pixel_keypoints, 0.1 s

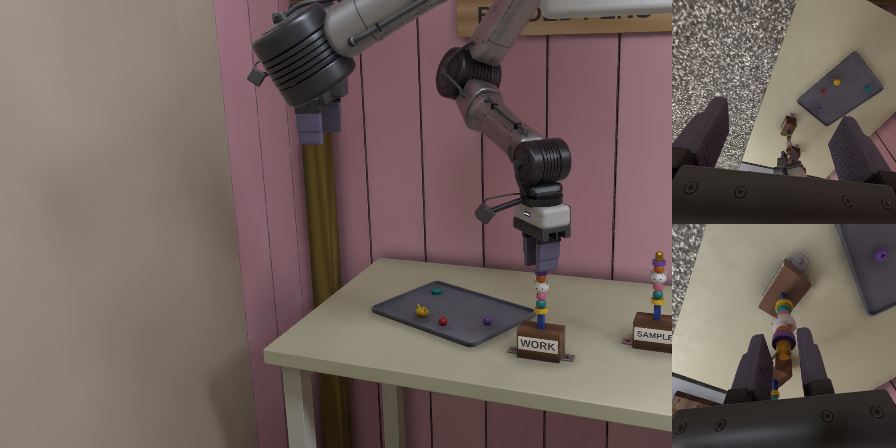R 350 62 1436, 6 96 28, -32 -25 91, 26. L -26 -154 1389, 6 96 28, 28 -29 92, 94. Base. Camera 665, -6 -96 -28

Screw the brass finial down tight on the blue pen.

R703451500714556503691549497 L479250500 B500500500
